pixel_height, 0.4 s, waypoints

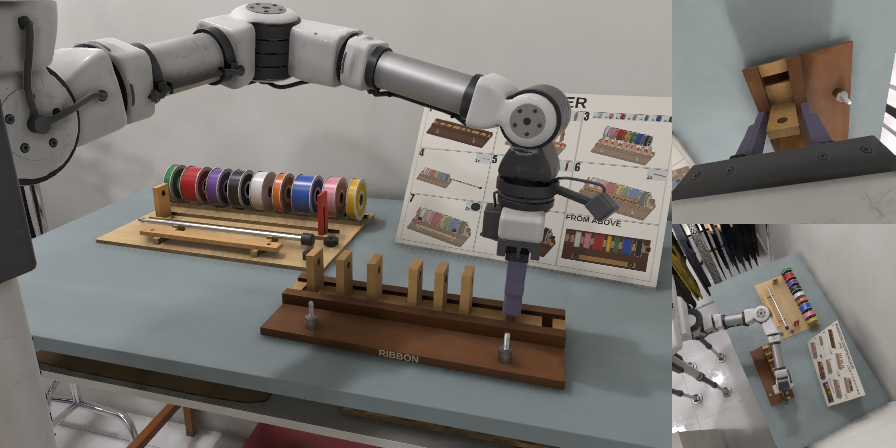R 218 325 640, -1 100 1, -35 1 -94, 47. Base. Camera 383, -1 33 94, 100 2 0

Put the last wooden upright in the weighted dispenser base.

R514288067500500500509 B500500500
